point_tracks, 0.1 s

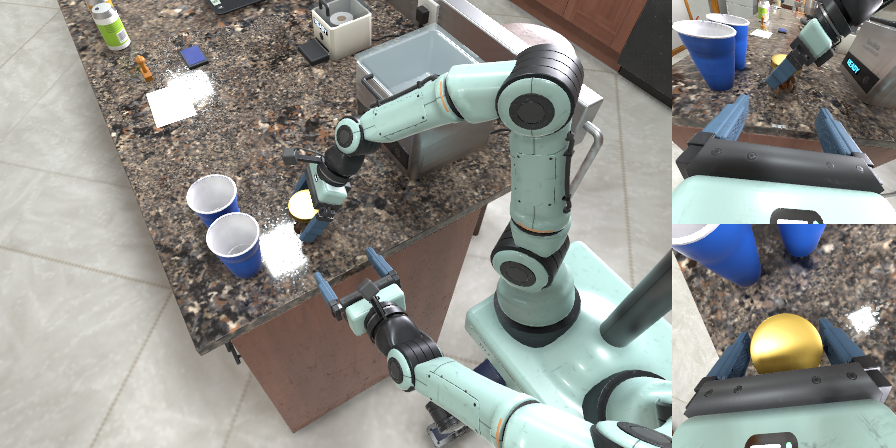R -65 -17 942, -47 60 65, -22 -79 57, 94. L 19 81 835, -43 -54 72, 89 -41 22, 94. Camera 811, -6 -57 -82
0: (330.0, 174.7, 0.864)
1: (307.9, 237.2, 0.909)
2: (297.6, 193.0, 0.974)
10: (379.1, 313.9, 0.748)
11: (373.4, 254.6, 0.847)
12: (317.2, 281.9, 0.822)

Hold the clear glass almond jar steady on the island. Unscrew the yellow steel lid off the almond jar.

0: (319.6, 168.8, 0.845)
1: (309.4, 233.3, 0.902)
2: (299.4, 188.9, 0.967)
10: (379.1, 314.0, 0.748)
11: (373.4, 254.6, 0.847)
12: (317.2, 282.0, 0.822)
